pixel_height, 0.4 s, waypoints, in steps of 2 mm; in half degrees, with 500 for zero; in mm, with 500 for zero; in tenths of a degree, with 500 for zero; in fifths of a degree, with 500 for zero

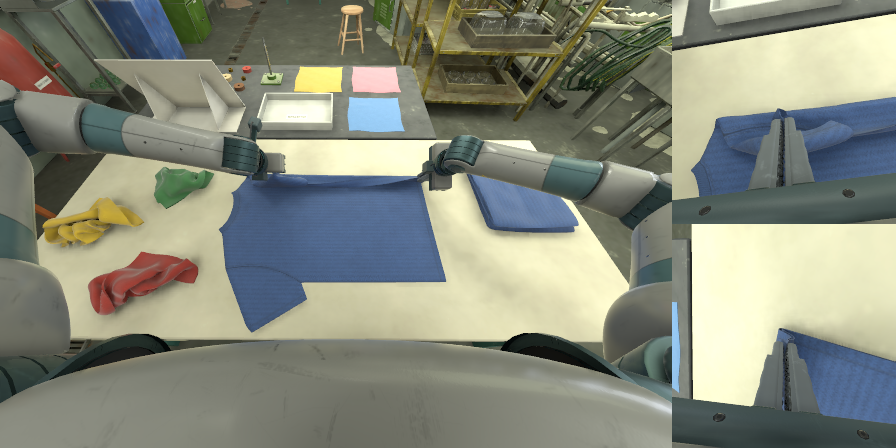R 301 583 552, 1 85 52, -1 52 -85, 4. L -201 523 537, 0 76 65, 100 0 -1, 4. Base. Head 0 58. Camera 1456, 0 85 53, 100 0 0

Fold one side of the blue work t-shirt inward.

R421185429518500500498 L273189446507500500499 B500500500
